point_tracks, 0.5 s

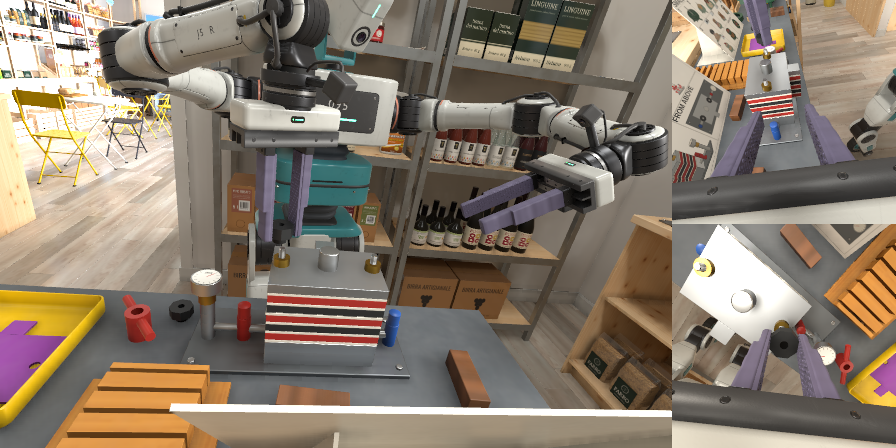R -78 6 472, -13 91 40, -80 14 -58, 34. L 227 -12 535, -92 39 8, -9 -40 91, 56. Base. Camera 1265, 12 -91 -39
0: (285.3, 141.1, 0.424)
1: (296.1, 224.3, 0.488)
2: (261.3, 230.0, 0.456)
10: (550.9, 185.3, 0.525)
11: (467.0, 206.7, 0.569)
12: (489.6, 224.8, 0.500)
base: (0.000, 0.000, 0.000)

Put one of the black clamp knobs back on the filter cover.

0: (288.3, 147.1, 0.427)
1: (288.4, 231.0, 0.480)
2: (275.8, 233.3, 0.468)
10: (550.8, 185.2, 0.525)
11: (466.9, 206.6, 0.569)
12: (489.4, 224.7, 0.500)
